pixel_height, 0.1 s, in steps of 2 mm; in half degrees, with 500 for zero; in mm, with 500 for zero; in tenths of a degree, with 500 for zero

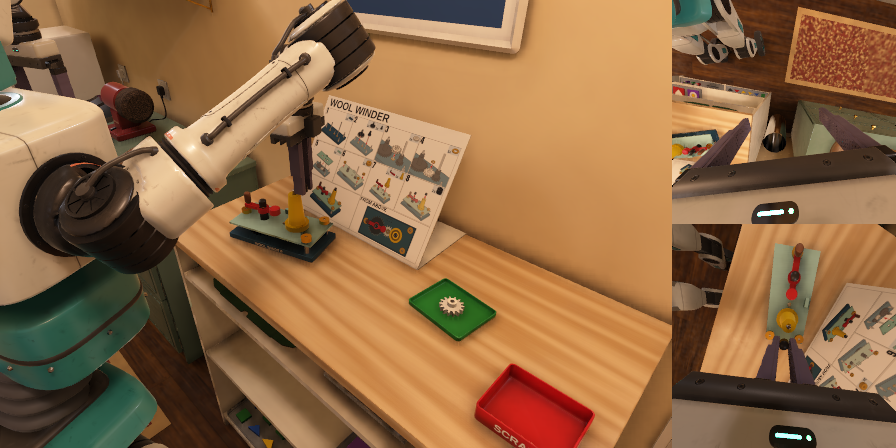R -85 450 847, 0 100 0, 48 0 88, 17. L -630 321 949, 0 100 0, -89 0 46, 128. Base. Camera 1454, -2 54 84, 100 3 0

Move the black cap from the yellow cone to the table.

R316205483500500500483 L055119567
